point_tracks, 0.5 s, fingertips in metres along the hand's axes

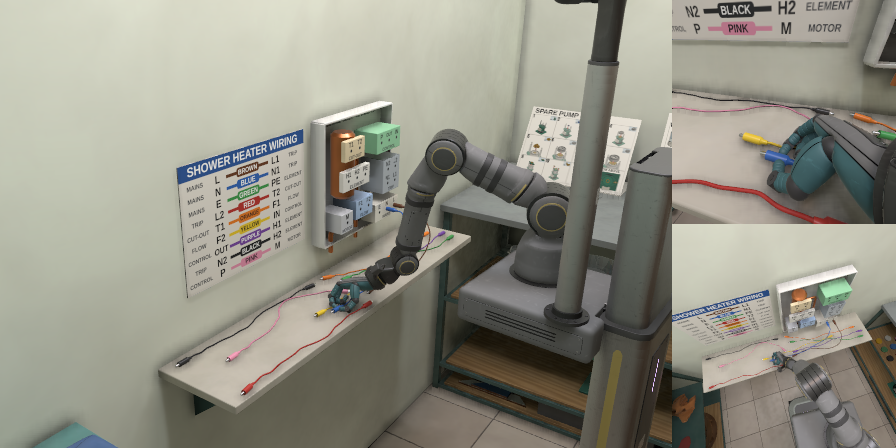R 0 219 1722, -46 86 -20, -74 -25 62, 2, tips 14 26 90, 16 44 92, 5 37 56. Base. Camera 835, 1 -93 -37
0: (356.5, 268.1, 1.747)
1: (338.2, 311.2, 1.715)
2: (331.7, 308.3, 1.729)
3 thumb: (0.014, 0.026, 0.090)
4 index: (0.016, 0.044, 0.092)
5 middle: (0.005, 0.037, 0.056)
base: (0.000, 0.000, 0.000)

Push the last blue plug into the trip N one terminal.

0: (358.2, 258.3, 1.746)
1: (339.7, 301.2, 1.717)
2: (333.9, 298.7, 1.730)
3 thumb: (0.016, 0.038, 0.086)
4 index: (0.019, 0.031, 0.085)
5 middle: (0.005, 0.037, 0.053)
